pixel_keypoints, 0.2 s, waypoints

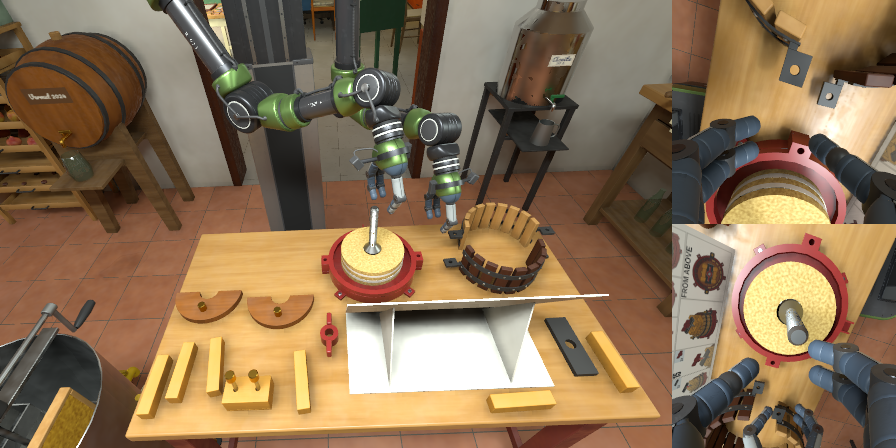R 110 -55 758, 1 73 68, -41 -62 67, 40, tips 0 -29 146, 12 28 147, -12 27 146. L 269 -10 872, 6 72 69, 23 66 -71, 40, tips 0 29 146, 12 -27 147, -12 -28 147. Base. Camera 730, -3 -73 -68

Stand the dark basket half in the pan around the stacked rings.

R555395501556476498542451504t500500500i500500500m500500500 L610439501608506498596481504t500500500i500500500m500500500 B517548558
